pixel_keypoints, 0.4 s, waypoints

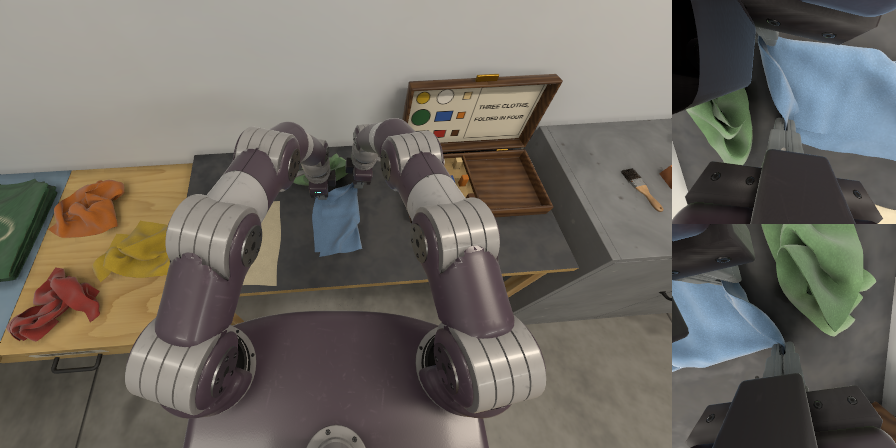R 69 -127 989, -5 38 93, 0 -93 38, 6. L -41 -90 974, 6 37 93, 0 93 -37, 3. Base. Head 0 60. Camera 830, 0 -49 -87

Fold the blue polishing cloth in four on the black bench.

R525404516521442515521427517 L481422511485454513486448509 B500500500
